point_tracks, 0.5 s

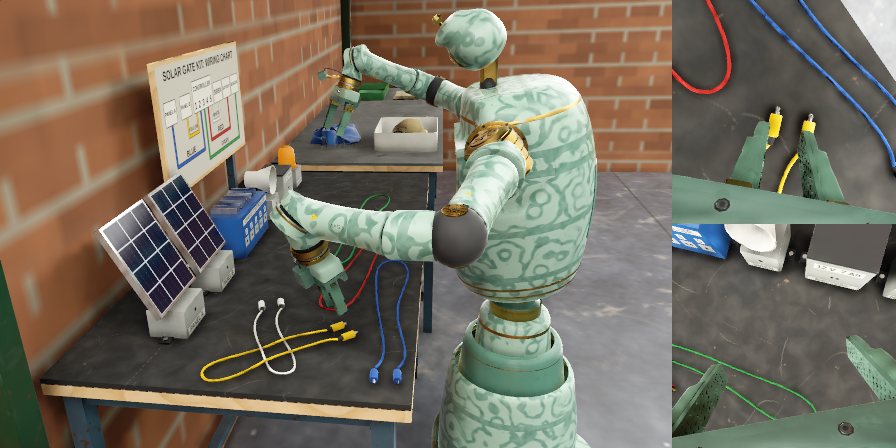R -7 -286 1799, -34 91 22, -31 -33 89, 110. L -1 152 1154, 32 80 51, 52 30 -80, 28. Base. Camera 1465, -4 -93 -36
0: (346.4, 88.3, 1.772)
1: (339.6, 131.3, 1.741)
2: (326.2, 123.0, 1.857)
10: (313.0, 254.2, 1.093)
11: (341.1, 307.7, 1.135)
12: (328.0, 297.7, 1.173)
base: (0.000, 0.000, 0.000)

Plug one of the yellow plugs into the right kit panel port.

0: (346.4, 88.2, 1.772)
1: (339.6, 131.3, 1.741)
2: (326.2, 123.0, 1.857)
10: (311.8, 266.4, 1.109)
11: (339.5, 318.6, 1.151)
12: (326.7, 308.4, 1.189)
